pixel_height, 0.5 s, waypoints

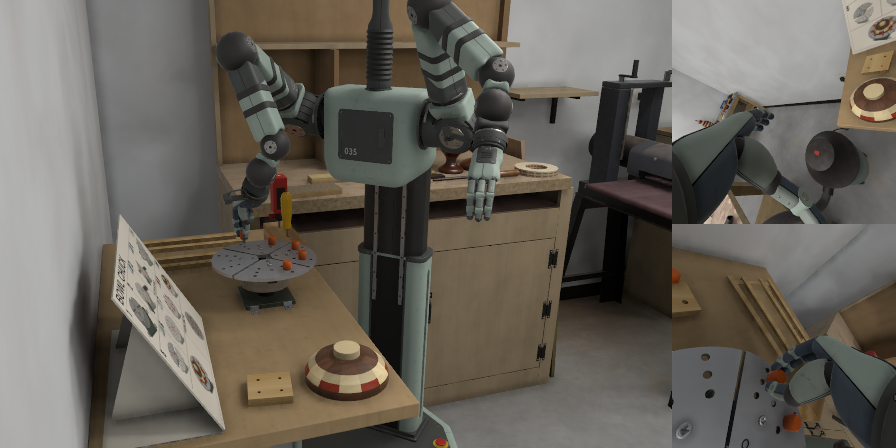R -228 513 1463, 0 100 0, -49 0 87, 13, tips 13 25 104, 20 49 105, 5 51 105, -8 36 47. L 259 336 1089, 1 100 0, 28 0 96, 81, tips 13 31 88, 18 -110 90, 4 -111 90, -11 -111 88. Base. Camera 654, 0 32 95, 100 -1 0

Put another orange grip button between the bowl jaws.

R242236131500500500487t500516495i499493498m500491496r500500500 L475210318500500500500t500500500i500500500m500501500r500500500 B500500500
